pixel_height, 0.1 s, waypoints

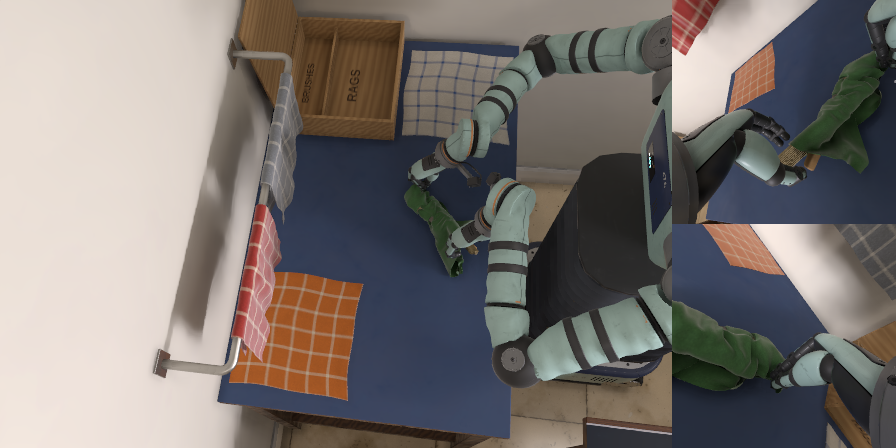R 84 1319 637, 0 100 0, -100 0 -5, 0, tips 10 32 106, 18 39 104, 3 44 107. L 168 1266 468, 19 98 7, 92 -21 35, 42, tips 13 -12 104, 18 -66 105, 3 -67 105. Base. Camera 1364, -8 92 38, 100 9 0

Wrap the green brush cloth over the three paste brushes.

R422184045500499500500t504514497i499496499m501495497 L468243098500500500501t500500500i500500500m500501500 B500500500
